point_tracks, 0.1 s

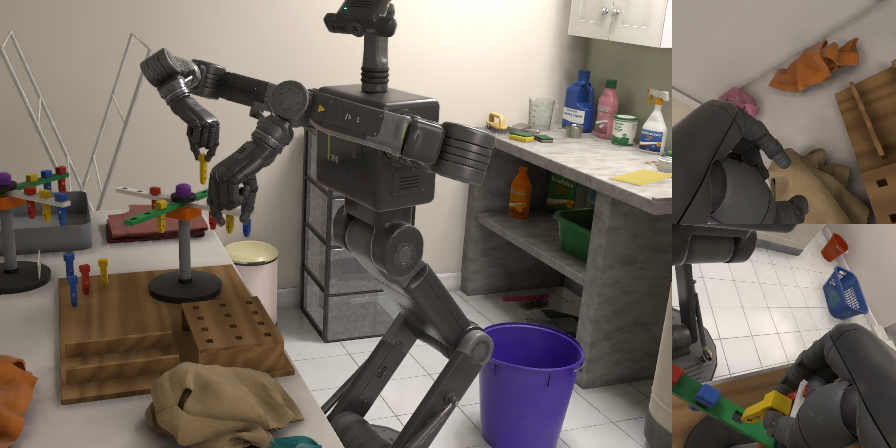R -309 -160 1843, -4 95 30, 90 16 -41, 3, tips 15 34 124, 17 59 125, 7 45 63, -10 43 56, -22 42 51. L -181 -12 1381, -4 95 31, 86 -12 50, 15, tips 15 -26 124, 15 -68 125, 6 -43 74, -10 -40 66, -22 -39 59. Base. Camera 1542, 4 -95 -30
0: (201.5, 103.1, 1.807)
1: (198.1, 153.9, 1.848)
2: (206.4, 155.2, 1.838)
3: (0.015, 0.034, 0.124)
4: (0.017, 0.059, 0.125)
5: (0.007, 0.045, 0.063)
6: (-0.010, 0.043, 0.056)
7: (-0.022, 0.042, 0.051)
10: (231.8, 148.8, 1.344)
11: (240.7, 214.9, 1.390)
12: (222.3, 217.3, 1.372)
13: (0.015, -0.026, 0.124)
14: (0.015, -0.068, 0.125)
15: (0.006, -0.043, 0.074)
16: (-0.010, -0.040, 0.066)
17: (-0.022, -0.039, 0.059)
base: (0.000, 0.000, 0.000)

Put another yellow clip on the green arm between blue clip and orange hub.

0: (201.0, 107.6, 1.810)
1: (198.6, 158.3, 1.850)
2: (205.7, 159.4, 1.842)
3: (0.017, 0.050, 0.118)
4: (0.019, 0.043, 0.119)
6: (-0.010, 0.042, 0.056)
7: (-0.021, 0.041, 0.052)
10: (231.6, 148.8, 1.344)
11: (240.5, 215.0, 1.389)
12: (222.2, 217.3, 1.372)
13: (0.015, -0.025, 0.124)
15: (0.006, -0.044, 0.075)
